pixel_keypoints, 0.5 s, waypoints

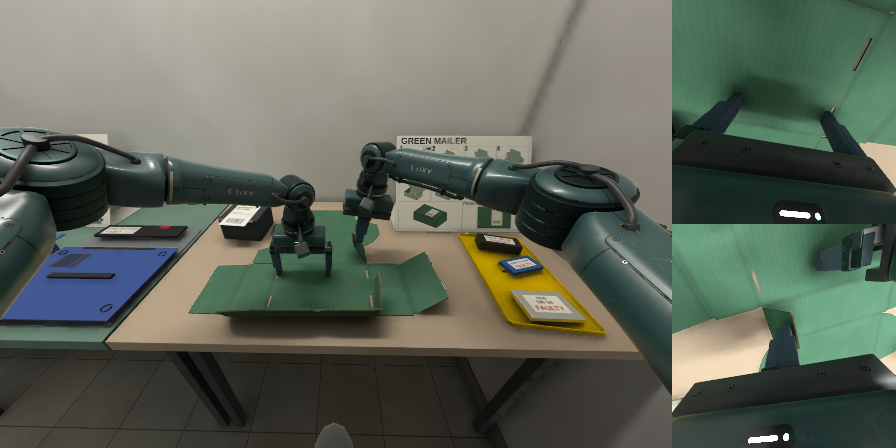R 60 35 580, -15 84 53, -99 -13 -7, 0. L -79 115 552, 0 84 55, -100 -1 2, 110. Base. Camera 406, 0 -85 -53

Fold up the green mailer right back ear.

R526483551517540545507537541 L463518516440576512494577511 B500500500
